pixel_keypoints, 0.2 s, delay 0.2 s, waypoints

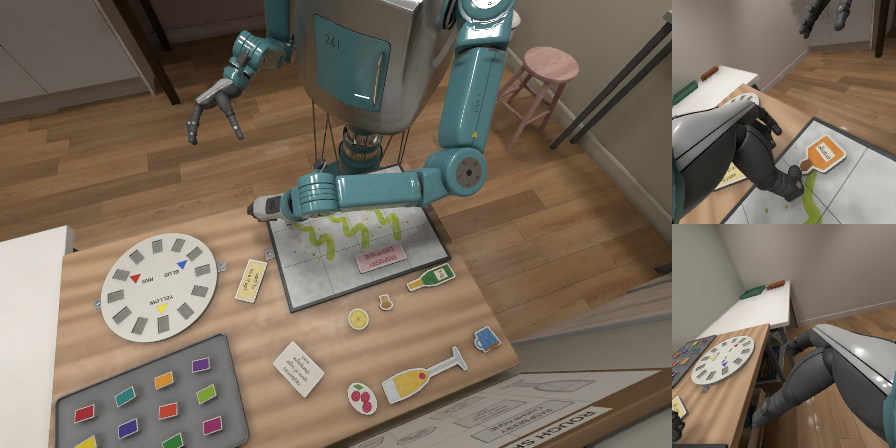R -293 -213 732, 7 99 12, -100 7 2, 96, tips 15 -12 123, 21 106 124, 4 106 125. L -139 -17 715, -1 25 97, 100 2 1, 37, tips 15 -11 113, 15 -82 113, 6 -44 74. Base. Camera 676, 2 -46 -89

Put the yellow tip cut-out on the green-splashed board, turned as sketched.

R374293500 L417474485436528453416524456t500499499i500500500m500500500 B500500500
